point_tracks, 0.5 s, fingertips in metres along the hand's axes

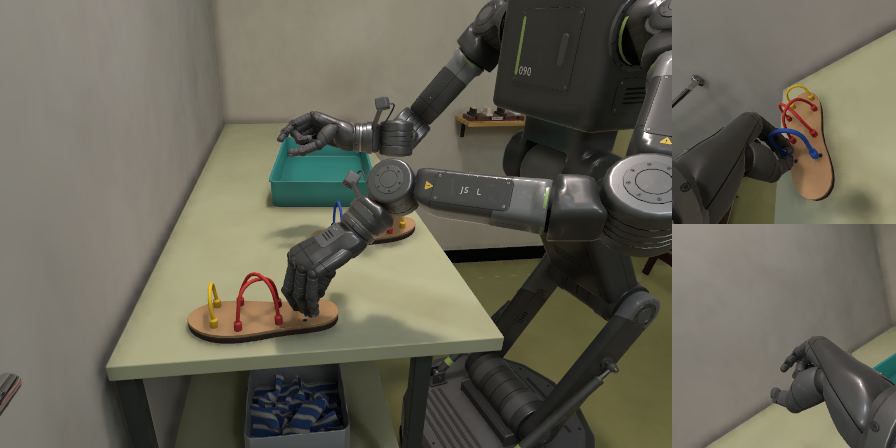R -96 -162 900, -84 50 -22, -54 -72 43, 15, tips 15 25 125, 15 68 125, 6 43 74, -10 40 66, -22 39 59. L -47 119 690, -17 90 41, 90 -2 43, 2, tips 13 -37 124, 22 -54 126, 4 -55 125, -13 -48 122, -28 -50 110. Base. Camera 454, 1 -91 -42
0: (337.1, 117.0, 0.926)
1: (292.0, 148.9, 0.892)
2: (283.4, 137.6, 0.907)
3 thumb: (0.015, 0.025, 0.125)
4 index: (0.015, 0.068, 0.125)
5 middle: (0.006, 0.043, 0.074)
6 ring: (-0.010, 0.040, 0.066)
7 little: (-0.022, 0.039, 0.059)
10: (316.7, 230.5, 0.641)
11: (311.5, 298.4, 0.694)
12: (298.1, 299.8, 0.685)
13 thumb: (0.013, -0.037, 0.124)
14 index: (0.022, -0.054, 0.126)
15 middle: (0.004, -0.055, 0.125)
16 ring: (-0.013, -0.048, 0.122)
17 little: (-0.028, -0.050, 0.110)
base: (0.000, 0.000, 0.000)

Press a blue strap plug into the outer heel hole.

0: (337.0, 117.1, 0.926)
1: (291.9, 149.0, 0.892)
2: (283.3, 137.7, 0.907)
5 middle: (0.006, 0.044, 0.074)
7 little: (-0.021, 0.039, 0.058)
10: (318.9, 239.1, 0.641)
11: (310.2, 304.6, 0.698)
12: (298.4, 305.7, 0.689)
13 thumb: (0.017, -0.056, 0.117)
14 index: (0.020, -0.040, 0.120)
15 middle: (0.004, -0.049, 0.123)
16 ring: (-0.013, -0.049, 0.122)
17 little: (-0.028, -0.049, 0.110)
